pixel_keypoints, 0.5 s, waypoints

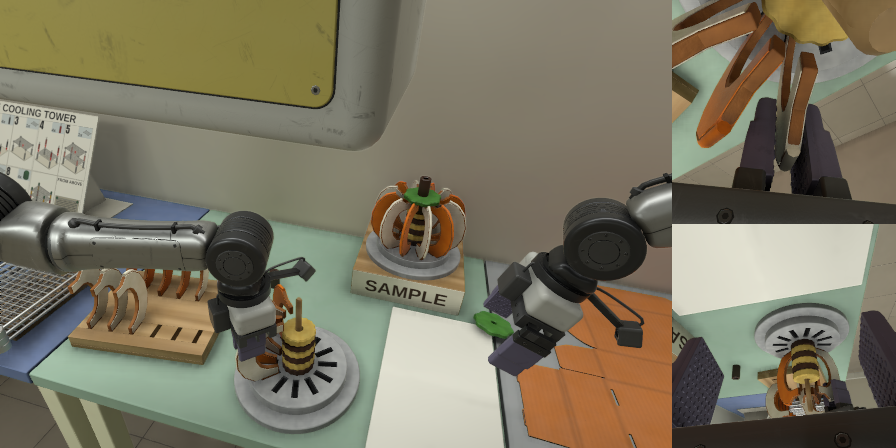R 223 143 526, -38 74 55, -26 49 -83, 94. L -129 178 585, -6 85 52, 49 48 -73, 14. Base. Camera 577, 6 -85 -52

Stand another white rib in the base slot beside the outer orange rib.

R727568502 L397500435408620440400598443 B500500500
